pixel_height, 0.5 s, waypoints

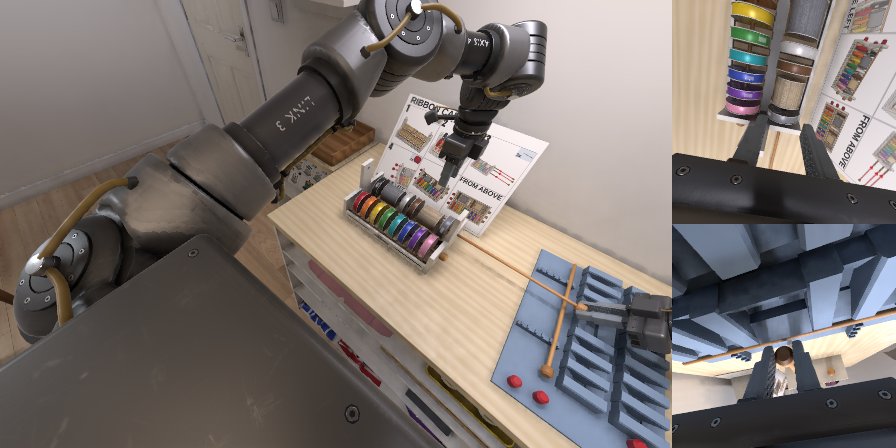R 575 575 221, -50 71 50, -71 0 -71, 21. L 281 407 494, 0 100 0, 71 0 71, 40. Base. Head 40 50. Camera 627, 0 77 64, 100 0 0

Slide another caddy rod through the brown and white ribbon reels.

R567300055500501500491 L448176221500509500478 B500500500 E500500
